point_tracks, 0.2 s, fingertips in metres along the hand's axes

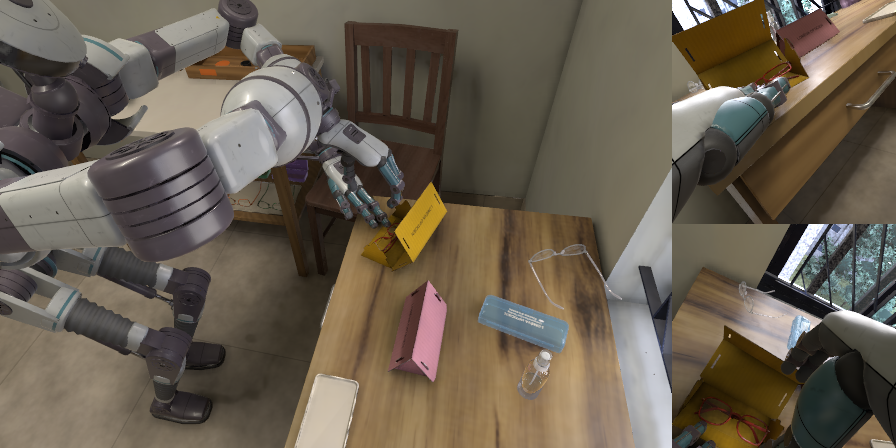R 78 -74 936, 17 71 68, 82 28 -50, 84, tips 21 7 153, 29 111 155, 6 112 155. L 35 -11 1185, 14 89 43, -62 -26 74, 35, tips 73 -128 91, 37 -178 119, 6 -190 125. Base. Camera 1548, -10 -69 -71
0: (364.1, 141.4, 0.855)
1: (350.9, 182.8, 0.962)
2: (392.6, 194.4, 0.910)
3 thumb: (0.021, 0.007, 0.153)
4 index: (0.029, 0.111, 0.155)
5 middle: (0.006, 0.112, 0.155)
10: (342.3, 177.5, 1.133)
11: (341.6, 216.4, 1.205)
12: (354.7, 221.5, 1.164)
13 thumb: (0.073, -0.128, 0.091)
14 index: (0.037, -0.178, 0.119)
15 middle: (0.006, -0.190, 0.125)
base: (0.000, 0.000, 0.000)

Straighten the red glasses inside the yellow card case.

0: (351.9, 147.4, 0.879)
1: (346.8, 190.7, 0.980)
2: (383.5, 197.8, 0.925)
3 thumb: (0.021, 0.011, 0.153)
4 index: (0.029, 0.106, 0.155)
5 middle: (0.006, 0.107, 0.155)
10: (344.6, 182.0, 1.135)
11: (342.7, 219.9, 1.207)
12: (352.5, 224.7, 1.179)
13 thumb: (0.072, -0.128, 0.091)
14 index: (0.037, -0.177, 0.119)
15 middle: (0.002, -0.171, 0.143)
